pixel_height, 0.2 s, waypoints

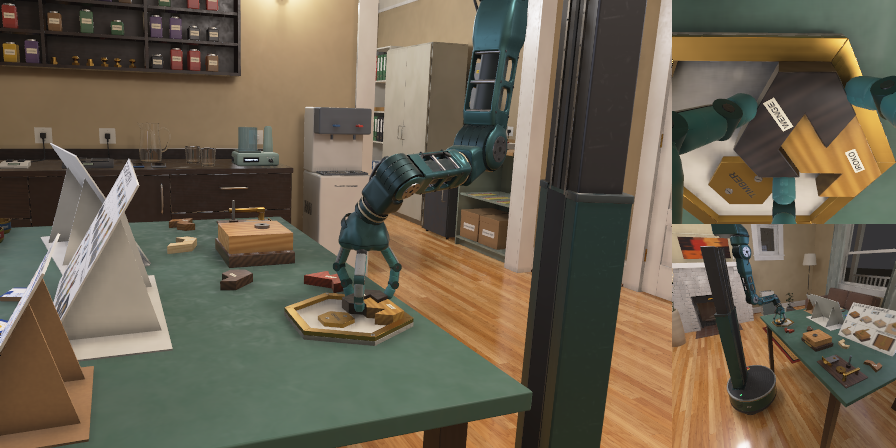R 60 348 1050, 1 100 1, 78 0 -63, 74, tips 0 -29 153, 46 27 153, -46 27 153. Base. Camera 386, 1 20 98, 100 -3 0

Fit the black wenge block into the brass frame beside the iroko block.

R361295034499501501485t500505498i494496500m506497500 B500500500
